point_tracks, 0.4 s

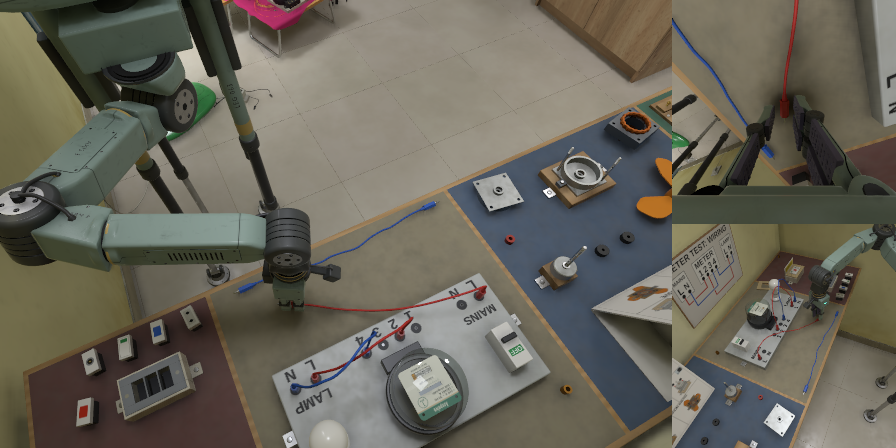R -84 143 830, -5 50 87, -4 87 -50, 24. Base. Camera 836, -4 -50 -86
0: (290.0, 271.2, 0.726)
1: (293.4, 285.0, 0.841)
2: (291.4, 306.1, 0.819)
base: (0.000, 0.000, 0.000)

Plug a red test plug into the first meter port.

0: (290.6, 273.3, 0.735)
1: (293.9, 286.8, 0.849)
2: (291.9, 307.7, 0.827)
